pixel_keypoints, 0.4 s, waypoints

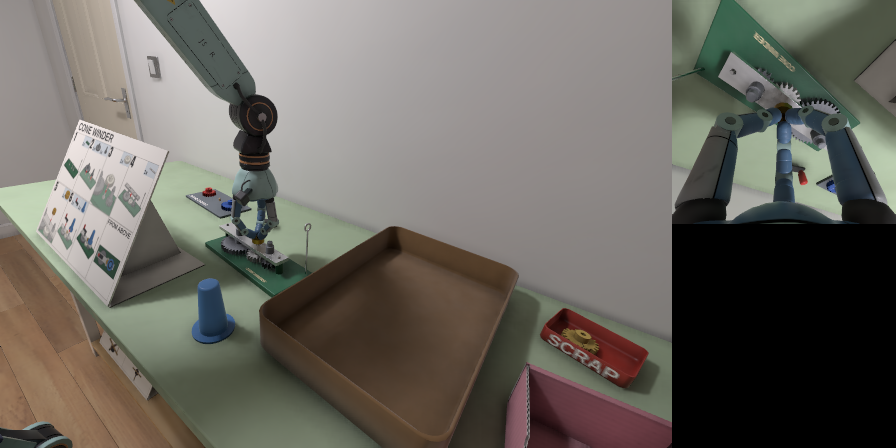R -176 19 677, -8 90 42, -85 -28 45, 6, tips 0 -12 144, 9 5 143, -9 5 144. Base. Camera 403, 8 -90 -43

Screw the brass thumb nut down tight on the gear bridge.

R419439504421521486421509520t500494503i506503504m493504504 B500500500
